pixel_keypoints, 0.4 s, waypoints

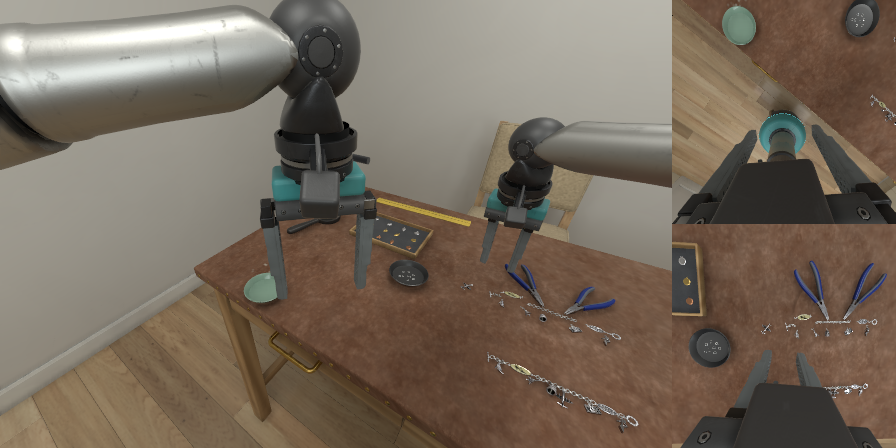R 308 69 528, 10 80 59, 78 30 -54, 36. L -17 67 325, 0 85 53, 98 -9 15, 80. Camera 1217, 0 -85 -53

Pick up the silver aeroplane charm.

R639509647623562635643586620 L481444500
